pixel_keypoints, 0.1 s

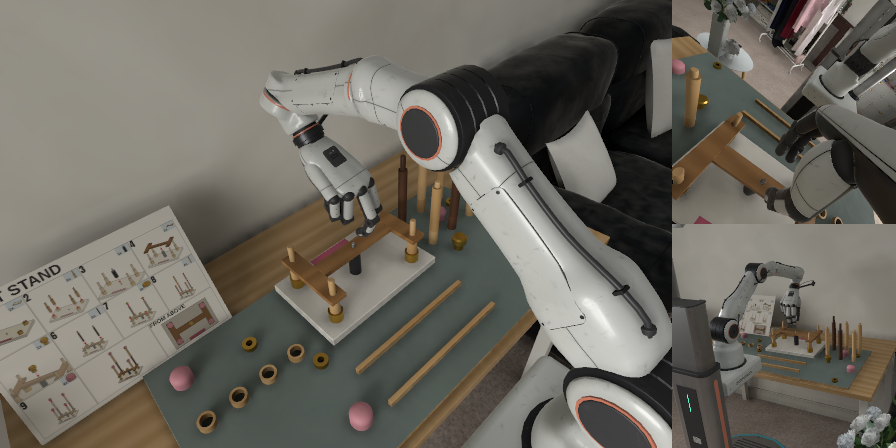R 34 -12 901, 8 74 67, 71 43 -56, 52, tips 22 30 177, 34 103 178, 9 103 177, -14 57 88, -31 56 79. Base. Camera 781, -9 -76 -65

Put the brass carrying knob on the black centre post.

R519405484508465486537484485t500499500i500500500m500500500r500500502l501498503 B500500500
